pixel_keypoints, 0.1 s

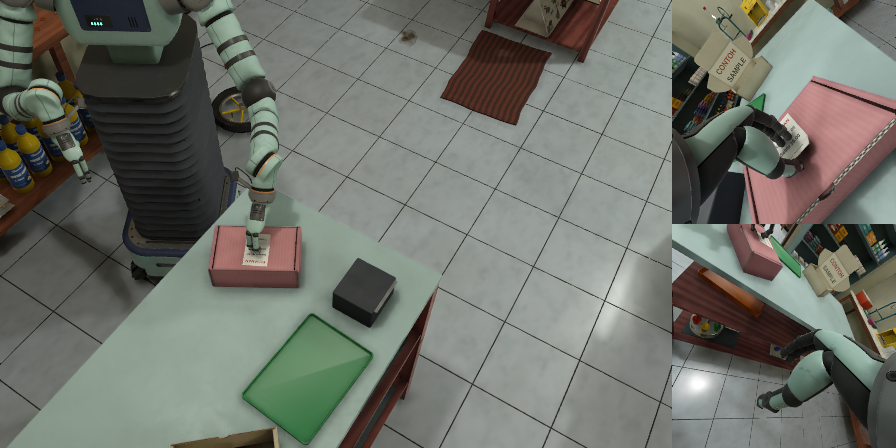R -656 -142 1630, -5 54 84, 49 74 -45, 60, tips 13 3 104, 18 76 105, 4 75 105. L -197 42 1562, -2 60 80, 13 -79 60, 29, tips 13 -17 104, 18 -59 105, 3 -59 105. Base. Camera 2180, 2 -59 -80

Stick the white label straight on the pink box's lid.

R233372500243403499251431501t499499500i500500500m500500500 L415487497422510501418540502t500501500i500497500m500497500 B500500500
